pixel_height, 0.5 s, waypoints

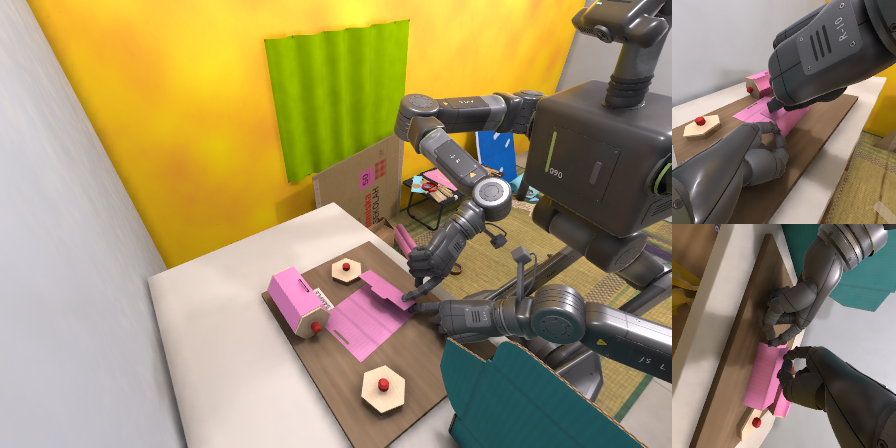R 119 491 483, -78 55 28, -23 16 -96, 0, tips 33 78 95, 27 109 122, 5 40 64, -10 37 59, -22 37 55. L 193 572 420, -13 85 51, 99 13 4, 0, tips 33 -78 95, 28 -113 120, 5 -40 64, -10 -38 59, -21 -38 54. Base. Camera 576, -3 60 80, 100 6 0

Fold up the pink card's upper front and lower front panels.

R410263089500500500500t501500501i501502499m500500500r500500500l500500500 L442317000499500497500t500499500i497511504m500500500r500500500l500500500 B500500500
